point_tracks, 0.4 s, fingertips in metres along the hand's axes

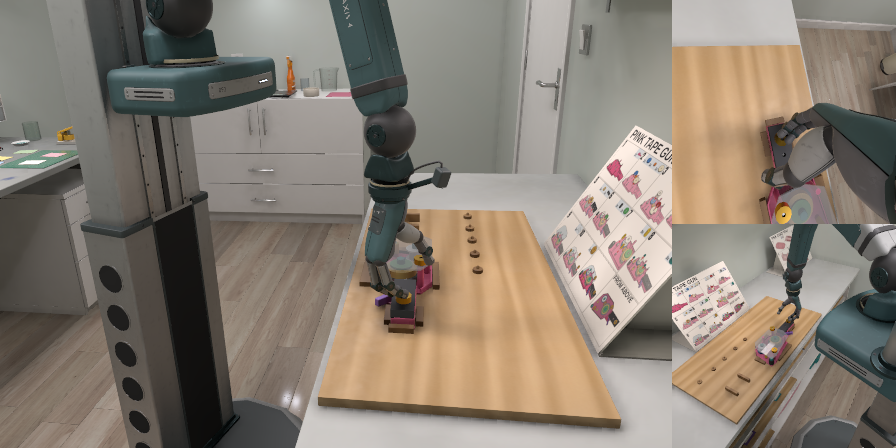R 124 81 885, 56 63 54, -68 72 -12, 53, tips 15 13 125, 24 80 125, 7 81 125. Base. Camera 493, -3 -93 -36
0: (372.9, 226.6, 0.821)
1: (427.2, 256.7, 0.890)
2: (397.1, 289.8, 0.881)
3 thumb: (0.015, 0.013, 0.125)
4 index: (0.024, 0.080, 0.125)
5 middle: (0.007, 0.081, 0.125)
base: (0.000, 0.000, 0.000)

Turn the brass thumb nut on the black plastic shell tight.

0: (371.2, 219.7, 0.865)
1: (435.5, 269.8, 0.854)
2: (395.6, 291.2, 0.894)
4 index: (0.025, 0.089, 0.125)
5 middle: (0.007, 0.085, 0.126)
